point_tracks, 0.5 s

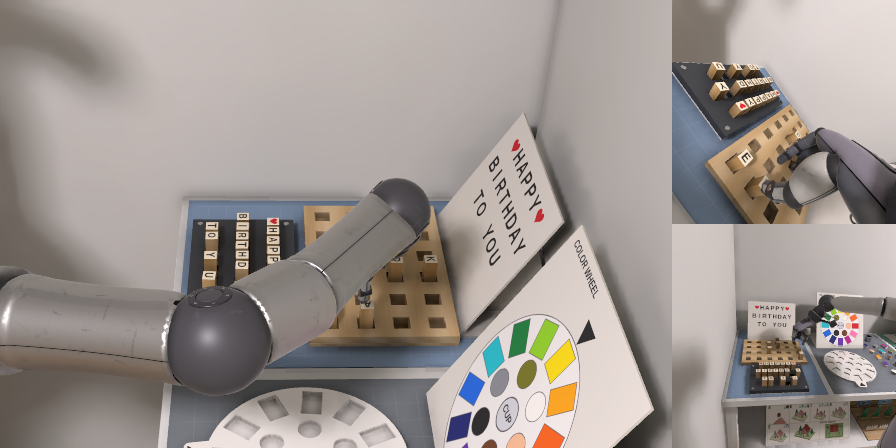R 29 71 1339, -4 80 60, -15 -60 79, 15, tips 13 20 105, 13 59 106, 5 37 62, -8 34 55. Base. Camera 927, 4 -80 -60
0: (365.0, 201.0, 1.267)
1: (361.8, 291.9, 1.325)
2: (357.0, 273.4, 1.353)
3: (0.013, 0.020, 0.105)
4: (0.013, 0.059, 0.106)
5: (0.005, 0.037, 0.062)
6: (-0.008, 0.034, 0.055)
base: (0.000, 0.000, 0.000)

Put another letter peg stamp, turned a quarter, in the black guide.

0: (373.5, 208.6, 1.267)
1: (368.4, 299.2, 1.325)
2: (366.3, 280.5, 1.352)
3: (0.013, 0.020, 0.104)
4: (0.012, 0.059, 0.105)
